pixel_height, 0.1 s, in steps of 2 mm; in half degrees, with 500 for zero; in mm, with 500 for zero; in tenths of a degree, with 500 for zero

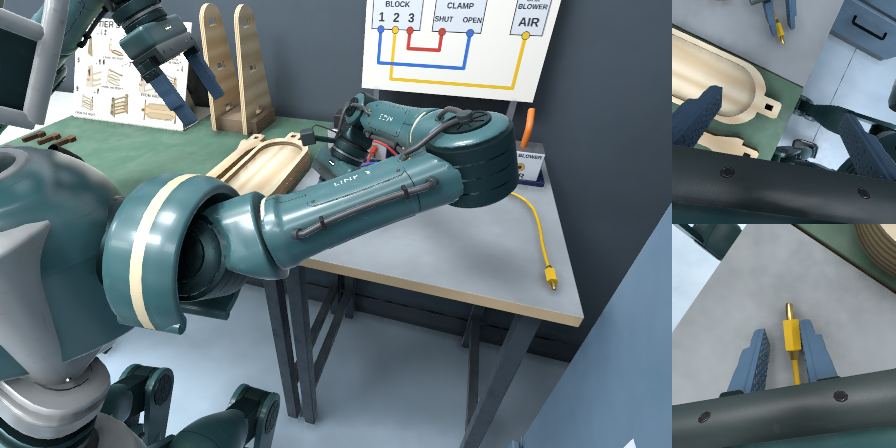R -42 419 588, -45 86 -25, -49 -1 87, 30. L -214 199 588, 44 90 -4, -9 0 -100, 110. Base. Camera 1288, -1 60 80, 100 1 0

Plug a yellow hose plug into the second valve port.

R317214434500500500500 L202102545500500500500
